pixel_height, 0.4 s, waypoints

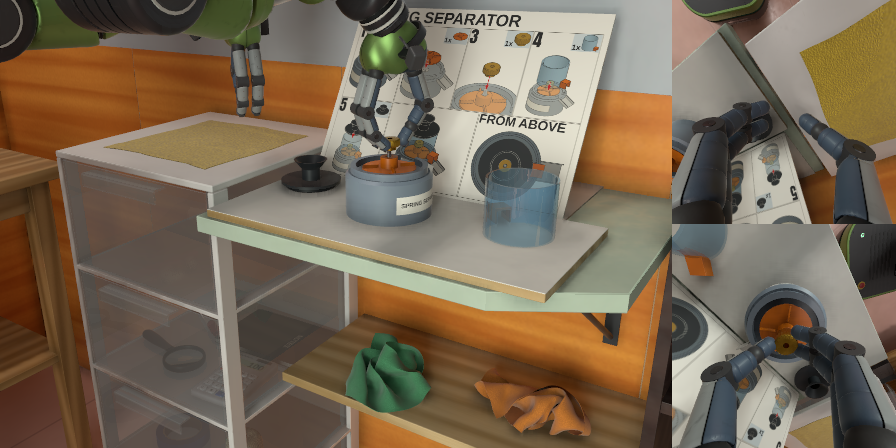R 71 235 948, -1 100 -1, -93 -1 -38, 16, tips 0 -17 145, 12 16 147, -12 17 147. L -145 218 1115, 0 100 0, -31 0 95, 32, tips 0 25 145, 12 -24 147, -12 -24 146. Camera 354, -1 35 94, 100 2 0

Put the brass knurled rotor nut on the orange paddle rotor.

R390139115500500499485t500510497i500491497m500490497 L244102137500500500501t500500500i500500500m500500500
